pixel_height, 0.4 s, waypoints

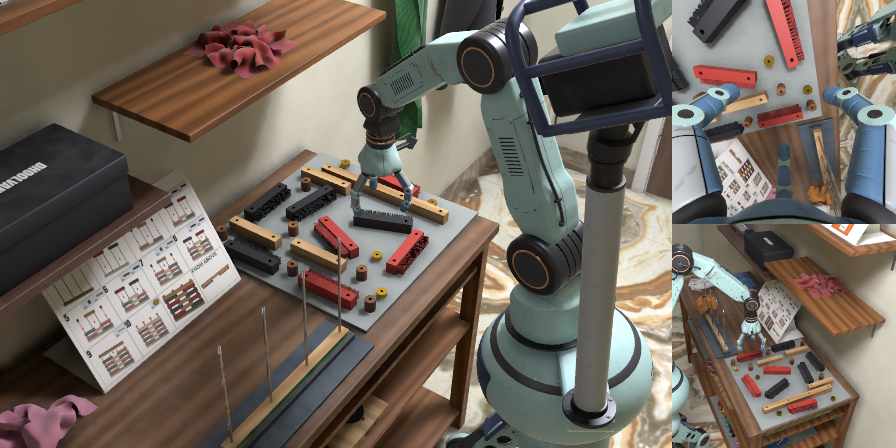R 85 1068 1459, 0 100 0, 15 0 -99, 100, tips 0 -62 146, 48 28 147, -48 28 147. Base. Camera 1289, 0 61 79, 100 1 0

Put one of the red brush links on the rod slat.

R352239129501477501479t500514500i491495500m509495500 B500500500
